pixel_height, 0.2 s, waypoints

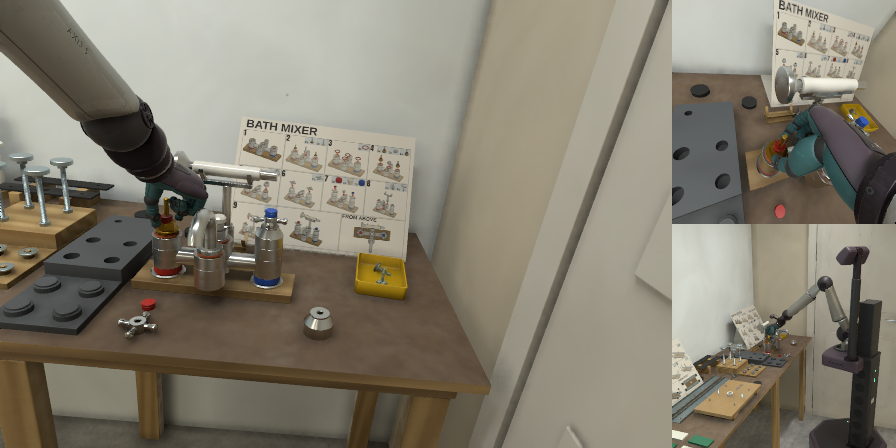R -258 280 658, -27 94 23, 59 -3 81, 16, tips 15 25 125, 15 69 126, 6 43 74, -10 40 66, -21 39 59. Base. Camera 407, 4 36 93, 99 -12 0

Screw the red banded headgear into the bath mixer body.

R168214130501478500500t500500500i500500500m500500500r500500500l500500500
